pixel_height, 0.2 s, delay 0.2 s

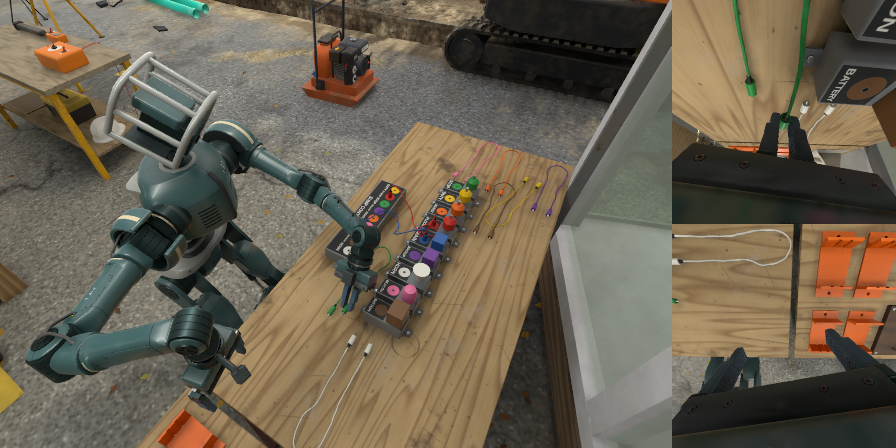R -260 753 269, 0 100 0, -32 0 -95, 110. L -7 913 520, -27 82 -51, 78 -13 -61, 14. Base. Camera 988, -3 74 67, 100 4 0

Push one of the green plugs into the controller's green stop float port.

R225376235 L347276190494521459487
